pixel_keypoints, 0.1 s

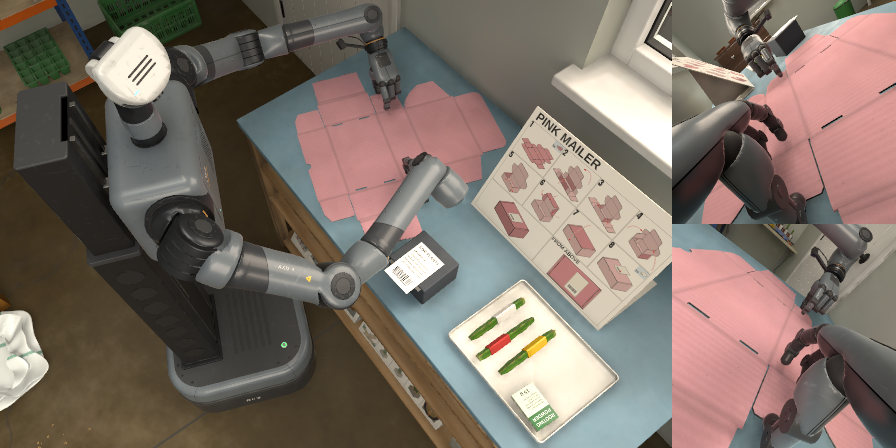R 208 -105 1527, 2 33 94, -28 -90 32, 40, tips 17 7 116, 27 84 117, 6 44 75, -13 40 67. L 137 -355 1679, 14 65 75, -36 -67 65, 43, tips 16 -5 116, 27 -84 117, 6 -44 75, -13 -40 67. Base. Camera 1288, -7 -51 -86

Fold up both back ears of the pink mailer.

R583407504580449505574423503t500501500i500500500m500500500r500500501 L544265502543311500551326503t501497500i500500500m500500500r500500501 B500500500
